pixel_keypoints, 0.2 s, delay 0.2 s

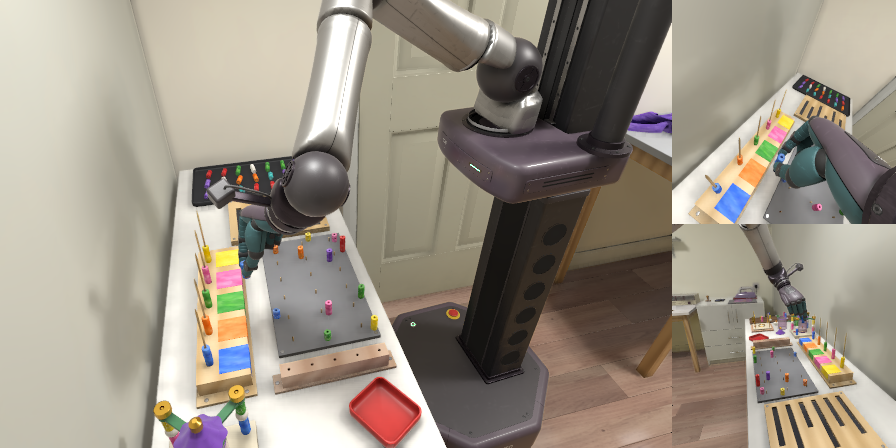R -142 64 681, -30 84 45, -38 -54 75, 1, tips 15 36 124, 16 58 126, 6 44 65, -10 41 57, -22 41 52. Base. Camera 611, -1 -81 -59

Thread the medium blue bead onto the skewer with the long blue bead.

R387477373371591385369580381t501508498i501491497m500500500r500500500l501499500 B500500500
